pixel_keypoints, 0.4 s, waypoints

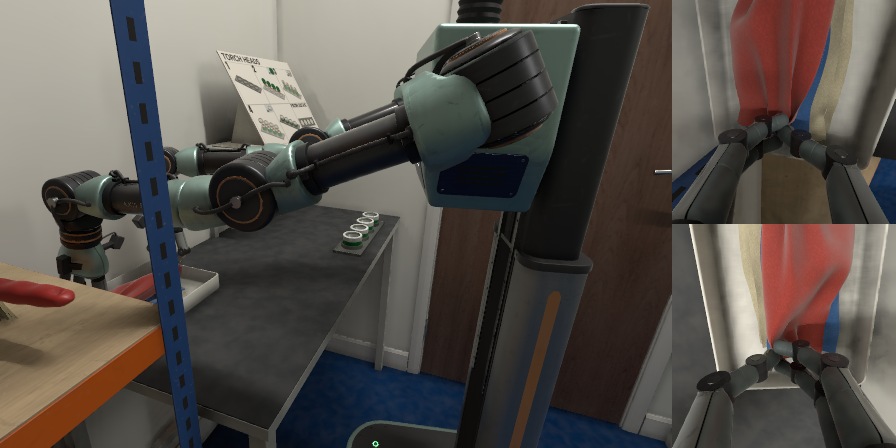R -393 93 849, -8 97 25, -94 -15 29, 0, tips 0 -13 143, 12 -2 143, -12 -4 144. L -468 162 683, -20 89 40, 93 31 -22, 0, tips 0 2 142, 12 -3 148, -12 -8 142. Base. Camera 1216, 3 -94 -34

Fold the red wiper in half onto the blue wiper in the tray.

R335493505341568501334566501t500522488i500485491m500482489 L251553502260637501252631501t500479486i500526485m500509496 B500500500
